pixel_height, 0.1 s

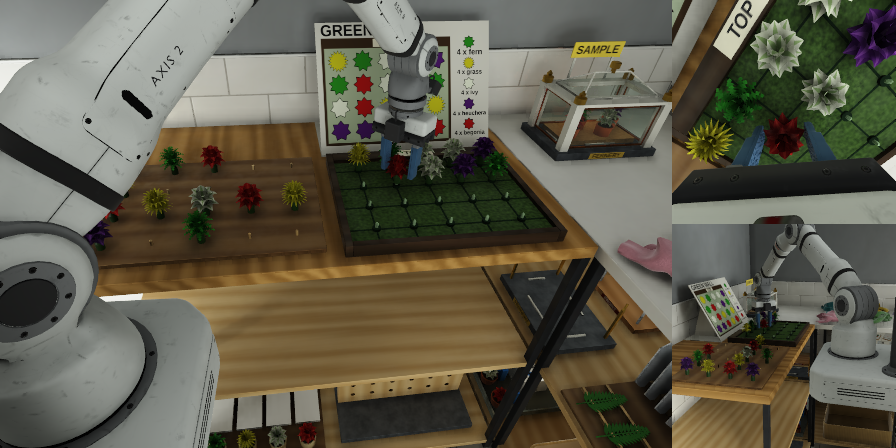R 134 435 736, 0 100 1, 79 0 -61, 52. Base. Camera 499, 1 62 78, 100 -2 0

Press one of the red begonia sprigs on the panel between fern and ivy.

R397173048500500500488
